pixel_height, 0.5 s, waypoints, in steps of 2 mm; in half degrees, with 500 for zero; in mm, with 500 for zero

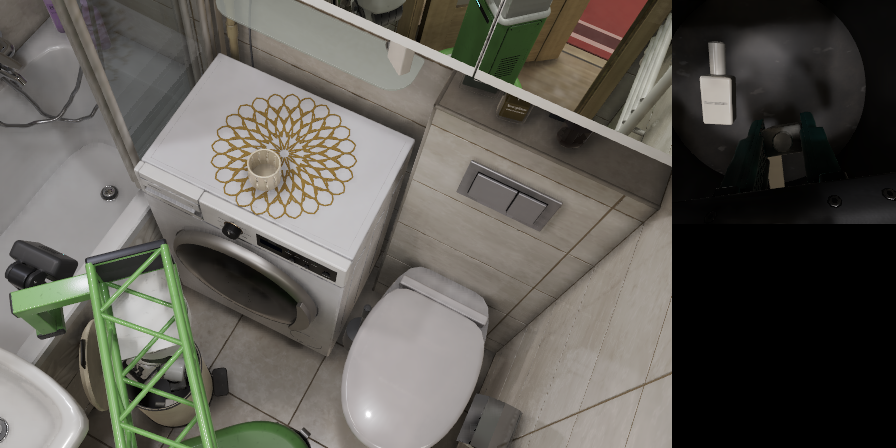R -385 2235 465, -11 99 4, -25 -7 97, 31. Camera 2324, 6 90 43, 100 -6 0

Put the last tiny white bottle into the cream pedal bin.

R176379044500500500523
